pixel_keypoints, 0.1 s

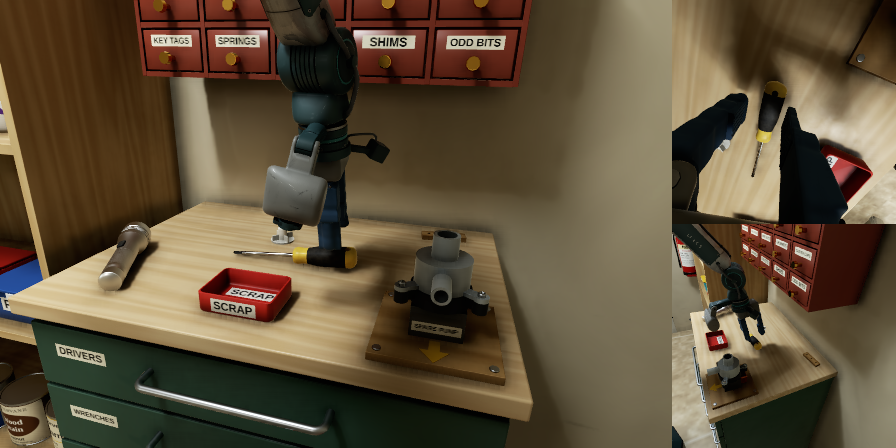R -8 23 614, 5 87 48, -18 49 -86, 45. Camera 284, 3 -94 -34

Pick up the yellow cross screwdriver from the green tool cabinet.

R489437524498528521491564523
